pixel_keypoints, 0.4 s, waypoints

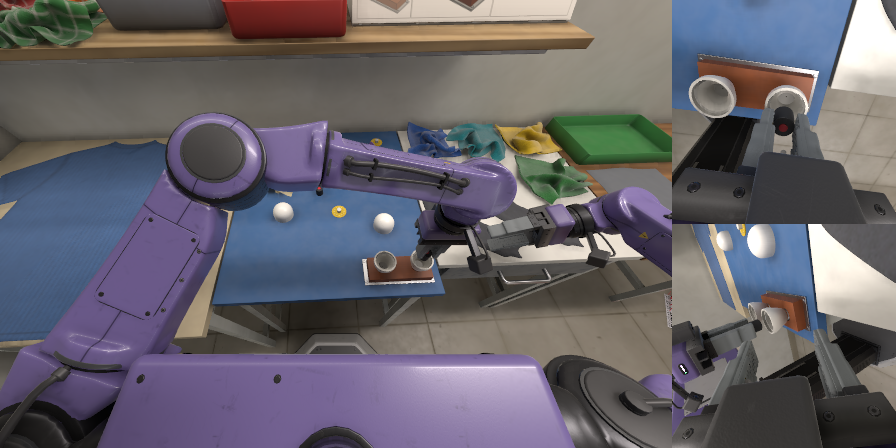R 364 33 514, -87 27 42, 50 47 73, 60. L 204 60 498, 0 54 84, 100 0 0, 22. Base. Head 0 57. Camera 567, 0 -54 -84

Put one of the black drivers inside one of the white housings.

R724499500 L612498514598540511583540511 B500500500 E501500
